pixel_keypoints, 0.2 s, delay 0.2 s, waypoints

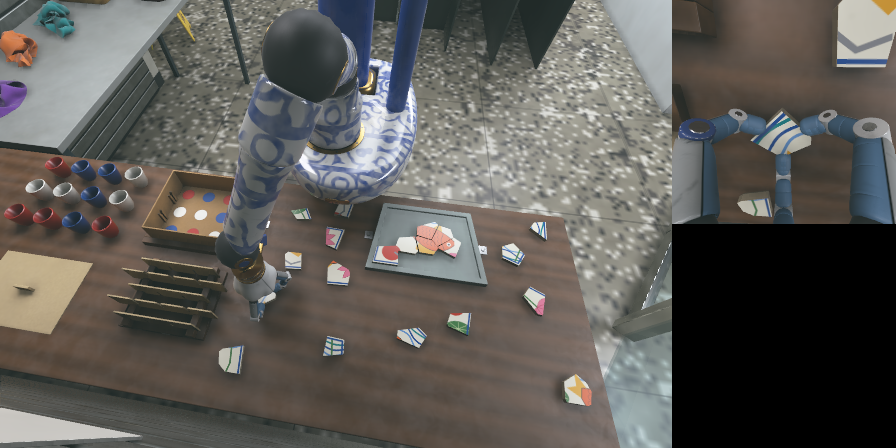R -170 170 775, -1 52 85, 84 47 -28, 41, tips 0 -30 133, 24 13 132, -25 13 132. Base. Camera 753, 0 -53 -85

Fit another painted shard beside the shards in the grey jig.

R418569476422592477437607482t500508496i487494493m514493493 B499500500
